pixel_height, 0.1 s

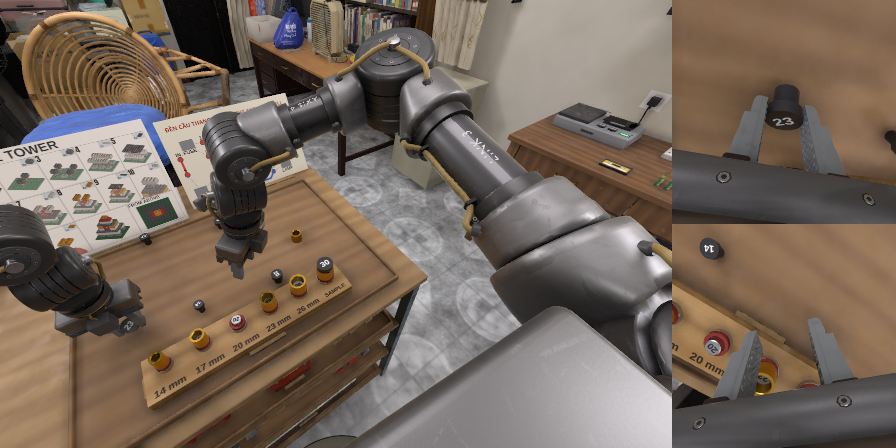R -197 475 353, -20 98 4, 20 0 98, 42. L -424 546 251, -6 99 11, 86 0 52, 30. Base. Camera 596, 0 71 71, 100 0 0

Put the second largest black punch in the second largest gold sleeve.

R243263122 L130325051487487491470 B500500500
